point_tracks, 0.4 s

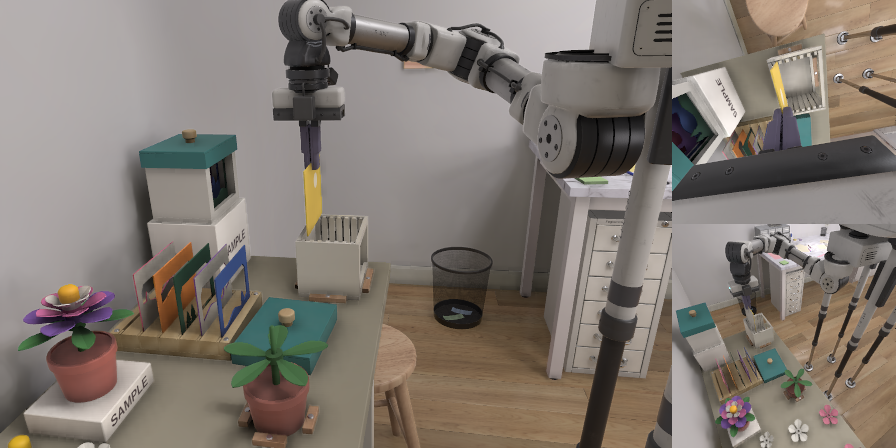R -41 -106 864, 3 94 35, 98 3 -17, 1. Base. Camera 433, -3 -93 -36
0: (307.4, 88.1, 0.822)
1: (305.0, 160.7, 0.866)
2: (317.0, 160.9, 0.862)
base: (0.000, 0.000, 0.000)

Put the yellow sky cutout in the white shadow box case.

0: (308.5, 113.2, 0.836)
1: (306.1, 183.4, 0.880)
2: (317.6, 183.6, 0.877)
